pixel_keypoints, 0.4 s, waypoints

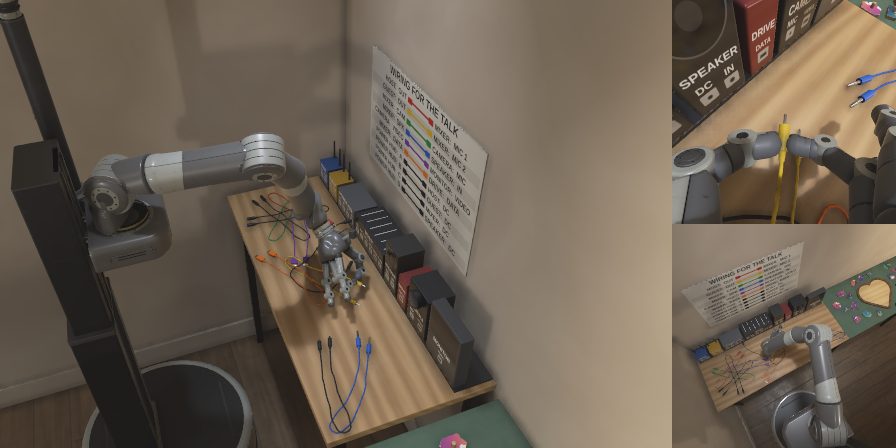R 64 175 1850, 55 83 9, -55 44 -71, 4, tips 0 -15 159, 30 99 175, 0 12 160, -30 109 169. Base. Camera 1382, -1 -77 -64

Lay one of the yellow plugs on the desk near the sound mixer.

R486503451513546457511551459t500516489i500498501m500476484r500487507 B500500500
